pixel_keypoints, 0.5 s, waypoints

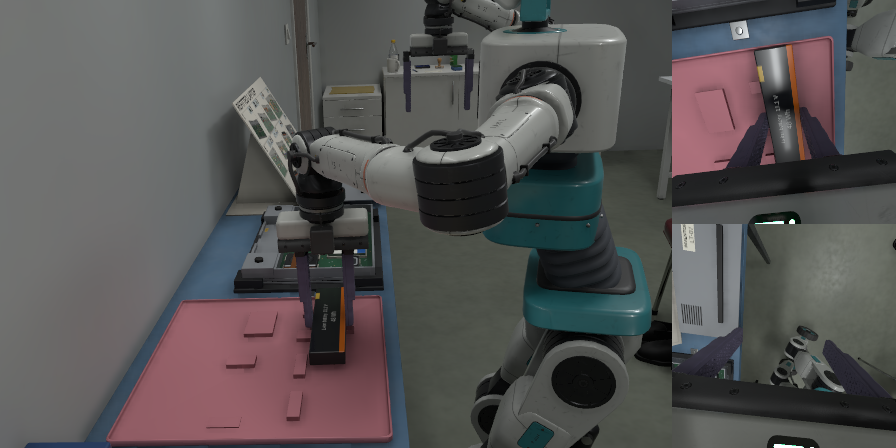R 244 -284 1536, 4 94 35, 100 -3 -5, 128. L -10 141 975, 6 93 36, 100 -5 -4, 50. Base. Camera 503, -4 -94 -35

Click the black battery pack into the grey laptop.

R600246500 L486518496510626496474628496
